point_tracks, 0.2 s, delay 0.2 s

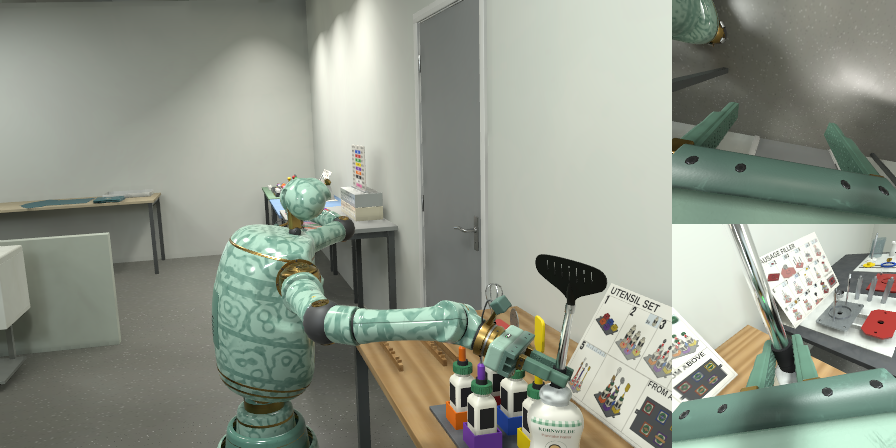R 386 258 1035, 80 35 -49, -57 16 -81, 22. L -161 136 2521, 4 99 16, -17 -15 97, 110. Base. Camera 1502, -5 -99 -16
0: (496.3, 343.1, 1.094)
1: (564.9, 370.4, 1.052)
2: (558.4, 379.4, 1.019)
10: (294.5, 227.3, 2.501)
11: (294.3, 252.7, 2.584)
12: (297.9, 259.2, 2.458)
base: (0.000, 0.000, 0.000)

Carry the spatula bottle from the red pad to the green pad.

0: (495.9, 346.0, 1.095)
1: (562.8, 375.6, 1.045)
2: (559.7, 380.0, 1.029)
10: (294.4, 227.3, 2.501)
11: (294.3, 252.7, 2.584)
12: (297.8, 259.2, 2.458)
